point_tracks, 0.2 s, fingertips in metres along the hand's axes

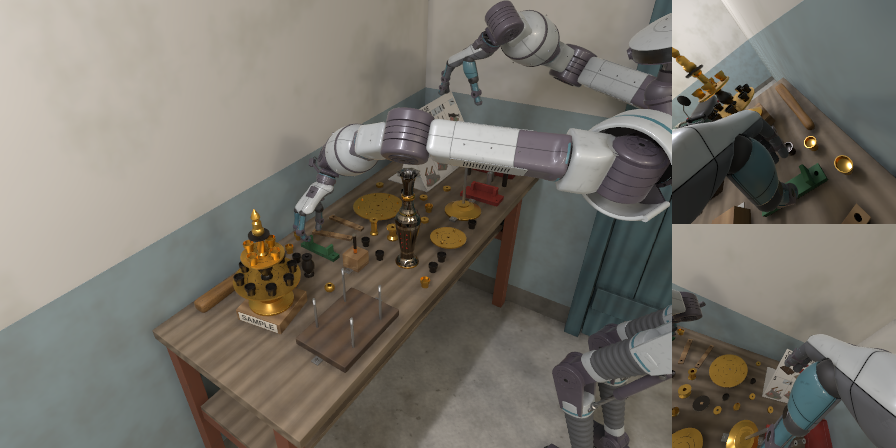R 387 -404 1491, 7 83 56, -57 -42 70, 119, tips 21 -14 152, 30 130 154, 6 130 155. L -82 22 1598, 8 83 55, 65 -46 61, 45, tips 22 -26 153, 30 -91 154, 6 -91 154. Base. Camera 983, -7 -83 -56
0: (462.2, 53.9, 1.424)
1: (476.6, 98.7, 1.442)
2: (443.0, 88.2, 1.540)
3 thumb: (0.021, -0.014, 0.152)
4 index: (0.030, 0.130, 0.154)
5 middle: (0.006, 0.130, 0.155)
10: (306.4, 198.6, 1.533)
11: (317.1, 225.0, 1.618)
12: (303.9, 234.1, 1.579)
13 thumb: (0.022, -0.026, 0.153)
14 index: (0.030, -0.091, 0.154)
15 middle: (0.006, -0.091, 0.154)
base: (0.000, 0.000, 0.000)

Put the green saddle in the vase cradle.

0: (462.7, 53.7, 1.422)
1: (477.0, 98.6, 1.441)
2: (443.3, 88.1, 1.538)
10: (306.8, 199.8, 1.534)
11: (317.1, 226.0, 1.620)
12: (304.0, 235.1, 1.581)
